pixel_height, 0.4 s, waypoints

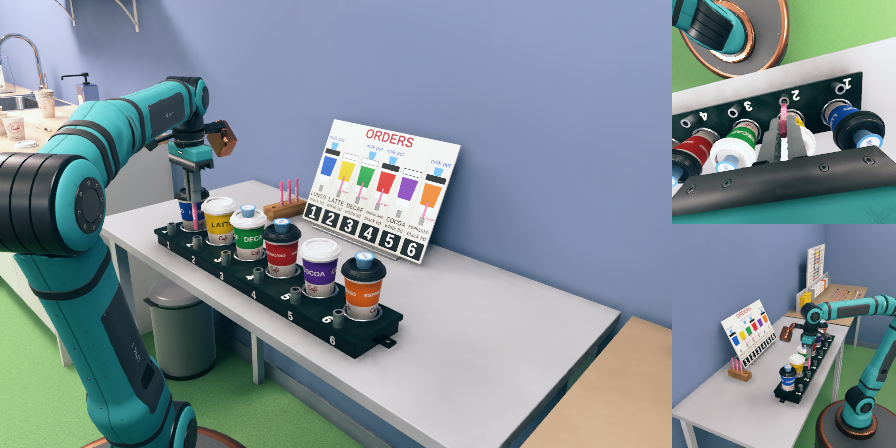R -317 401 1147, 0 100 0, -72 0 69, 9. Base. Camera 572, 1 37 93, 100 -2 0

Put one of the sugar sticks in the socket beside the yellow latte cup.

R193199162500500500498 B500500500
